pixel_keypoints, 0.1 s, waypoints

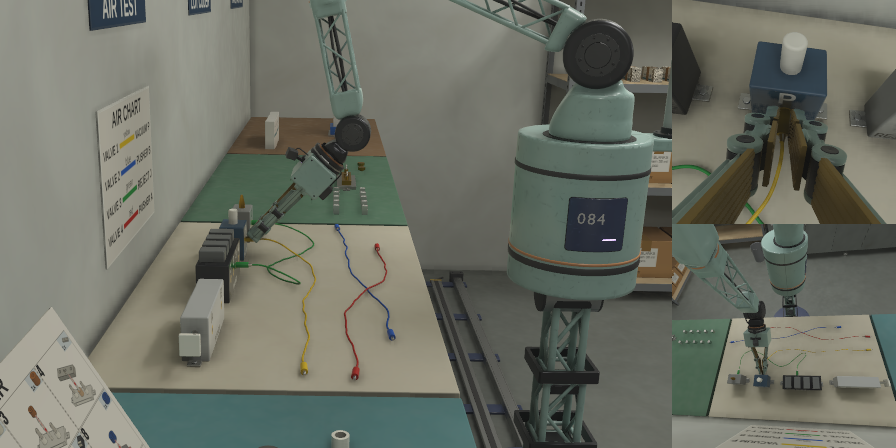R -192 17 1996, -69 70 20, 1 -27 96, 11. Base. Camera 1484, 2 -96 -27

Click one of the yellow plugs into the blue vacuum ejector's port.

R454458500421514495423504505 B501500500
